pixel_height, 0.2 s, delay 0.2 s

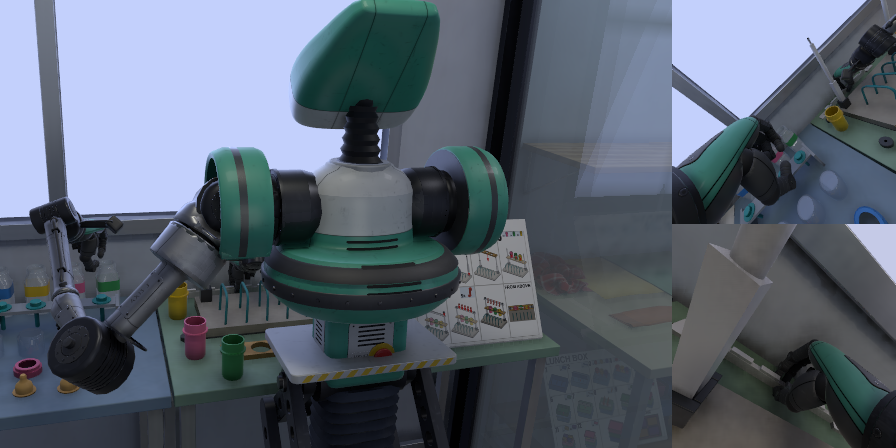R -222 713 1606, -10 96 26, -31 -27 91, 9, tips 16 34 125, 24 59 126, 6 57 126, -10 40 66, -22 39 60. L -470 529 1276, 0 95 31, 0 31 -95, 6, tips 18 -32 106, 18 -63 108, 7 -43 74, -10 -40 66, -21 -39 60. Base. Camera 724, 2 31 95, 100 -6 0

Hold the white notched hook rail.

R236287011500500500491t500509498i499493499m500498499r500500499l501500500 L097262195t500500500i500501500m500500500r500500500l500500500 B500500500
